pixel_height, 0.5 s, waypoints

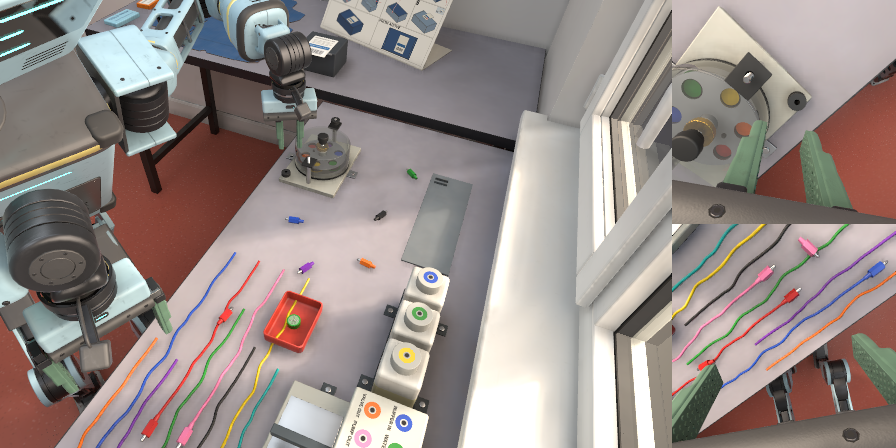R -237 533 270, 0 100 0, -74 0 -67, 110. L -66 629 836, 1 100 0, -99 1 -17, 30. Base. Camera 732, 4 73 68, 100 -6 0

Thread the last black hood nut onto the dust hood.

L285162050499429501500 B500500500
